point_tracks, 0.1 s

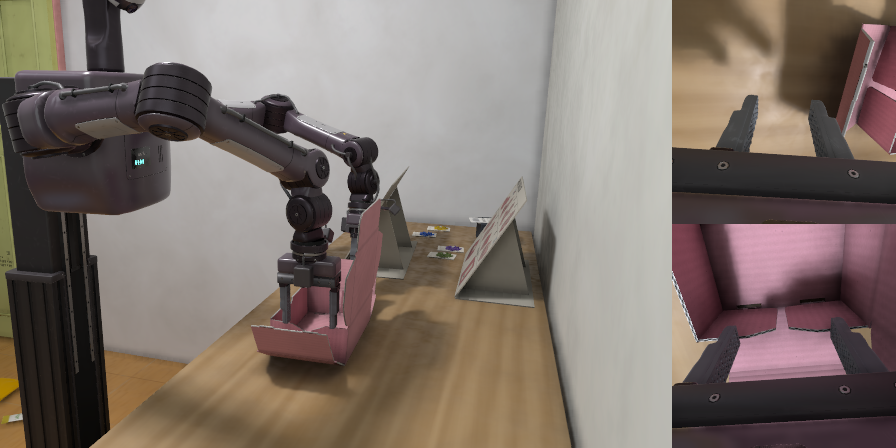R -50 179 1068, -1 98 22, 97 6 -25, 81. L 52 99 1429, -9 99 -6, -24 -8 -97, 45. Base. Camera 503, 2 -97 -23
0: (308.4, 256.7, 1.041)
1: (283.5, 314.9, 1.081)
2: (334.6, 320.5, 1.055)
10: (359.5, 215.0, 1.436)
11: (352.6, 261.9, 1.397)
12: (357.9, 262.1, 1.460)
base: (0.000, 0.000, 0.000)

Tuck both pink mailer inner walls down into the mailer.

0: (308.7, 263.1, 1.043)
1: (282.8, 320.3, 1.082)
2: (333.8, 326.9, 1.058)
10: (359.5, 225.9, 1.421)
11: (351.7, 271.9, 1.371)
12: (356.9, 274.4, 1.433)
